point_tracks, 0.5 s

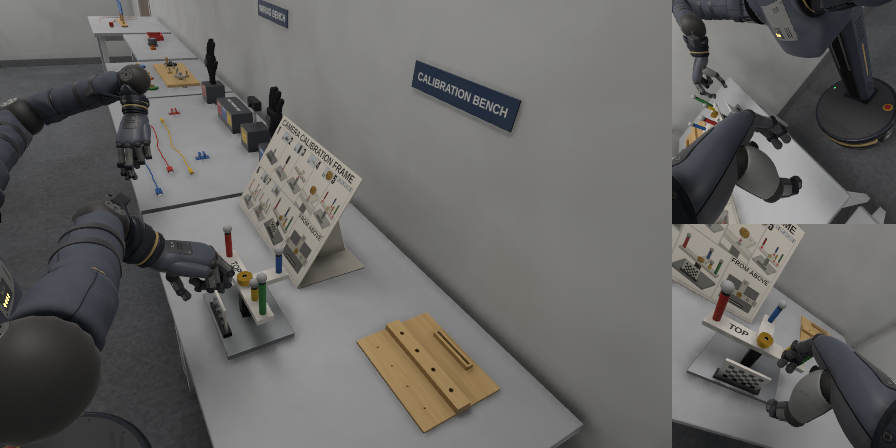R -242 118 760, 2 78 63, 92 -26 29, 45, tips 15 17 125, 24 77 125, 6 77 125, -10 41 65, -21 39 60. L -515 -139 1060, -7 83 55, -16 -56 82, 46, tips 15 -16 125, 24 -77 125, 6 -77 125, -10 -41 66, -21 -39 60. Base. Camera 683, 8 -83 -55
0: (185.8, 238.3, 0.684)
1: (183.8, 293.4, 0.750)
2: (220.0, 282.5, 0.769)
3: (0.015, 0.017, 0.125)
4: (0.024, 0.077, 0.125)
5: (0.006, 0.077, 0.125)
6: (-0.010, 0.041, 0.065)
7: (-0.021, 0.039, 0.060)
10: (122.7, 122.9, 0.993)
11: (135.6, 162.6, 1.087)
12: (129.4, 174.3, 1.033)
13: (0.015, -0.016, 0.125)
14: (0.024, -0.077, 0.125)
15: (0.006, -0.077, 0.125)
16: (-0.010, -0.041, 0.066)
17: (-0.021, -0.039, 0.060)
base: (0.000, 0.000, 0.000)

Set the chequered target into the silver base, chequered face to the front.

0: (159.8, 204.3, 0.616)
1: (152.5, 268.2, 0.677)
2: (194.4, 263.9, 0.691)
10: (122.5, 122.8, 0.993)
11: (135.4, 162.6, 1.086)
12: (129.2, 174.3, 1.032)
17: (-0.021, -0.039, 0.059)
